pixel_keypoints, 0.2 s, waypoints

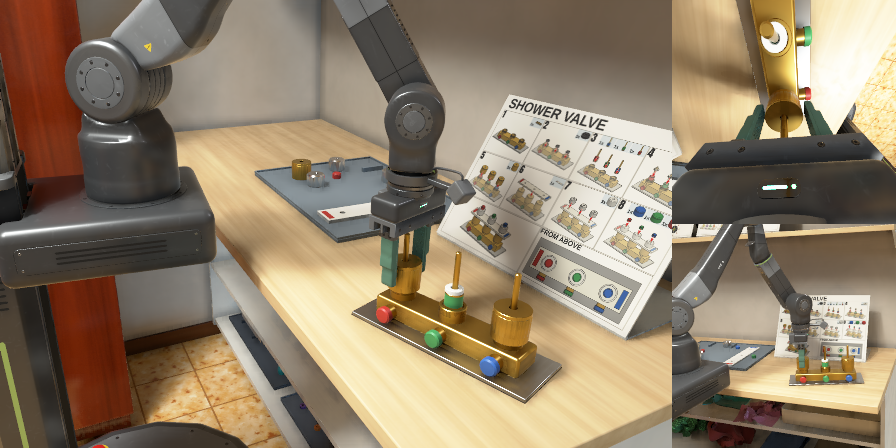R 98 66 841, -2 92 39, -71 26 -66, 56. Base. Camera 1258, 2 -92 -38

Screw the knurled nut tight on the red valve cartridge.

R572450499576552506555582492 B500500500
